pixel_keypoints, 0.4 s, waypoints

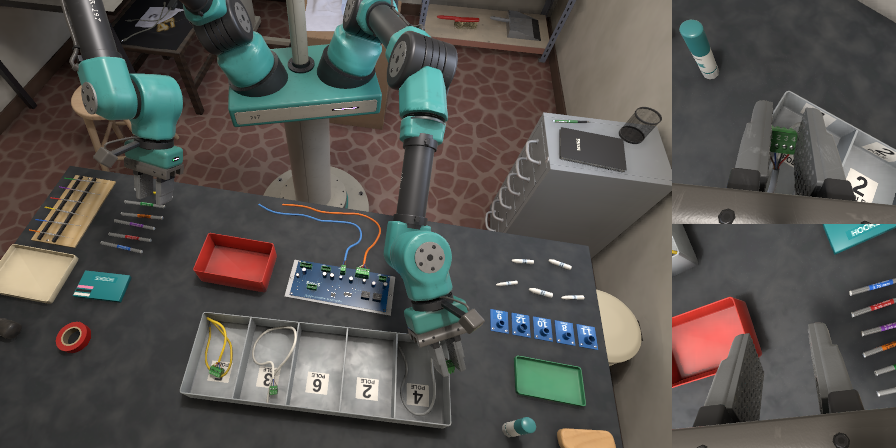R -366 -61 796, -19 89 42, -94 -29 19, 35. L 190 235 666, 26 96 4, -96 26 -12, 19. Camera 851, -1 -53 -85

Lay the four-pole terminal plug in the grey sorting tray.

R319367500332460499307447501 L583633551591729565602724561
